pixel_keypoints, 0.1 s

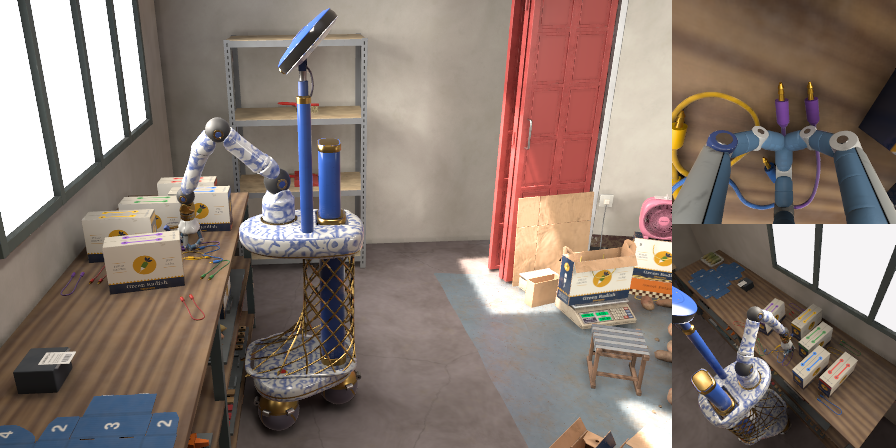R -628 107 2597, -3 89 46, 14 -45 88, 0, tips 0 -8 134, 7 4 135, -6 3 133. Base. Camera 1039, -1 -93 -36

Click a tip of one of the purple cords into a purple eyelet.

R353499500t500500497i497497495m500500497 B500500500
